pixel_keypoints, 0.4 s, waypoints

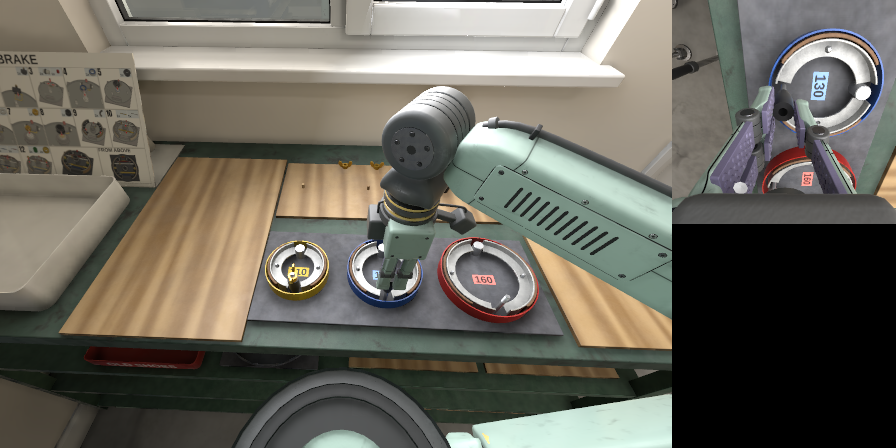R 88 78 462, 0 67 74, 4 -74 67, 18. Base. Camera 494, 0 -67 -74

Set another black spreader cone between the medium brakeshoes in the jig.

R566502519554584529553569502 B500500500
